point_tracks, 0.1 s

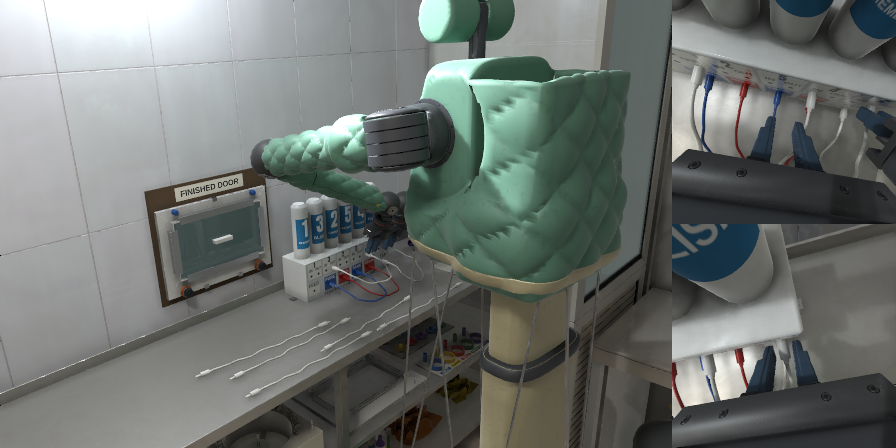R 206 84 2191, -24 78 57, 72 -25 65, 23. L 132 93 2054, -24 79 57, 72 -24 65, 23. Base. Camera 880, -4 -95 -31
0: (396.3, 220.2, 2.123)
1: (383.4, 245.6, 2.177)
2: (390.6, 242.6, 2.205)
10: (379.9, 222.7, 1.986)
11: (374.5, 246.5, 2.068)
12: (366.5, 249.7, 2.040)
base: (0.000, 0.000, 0.000)

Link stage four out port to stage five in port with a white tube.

0: (398.1, 216.0, 2.112)
1: (385.2, 241.6, 2.167)
2: (392.6, 238.7, 2.195)
10: (380.1, 223.4, 1.983)
11: (374.3, 247.3, 2.065)
12: (366.6, 250.6, 2.035)
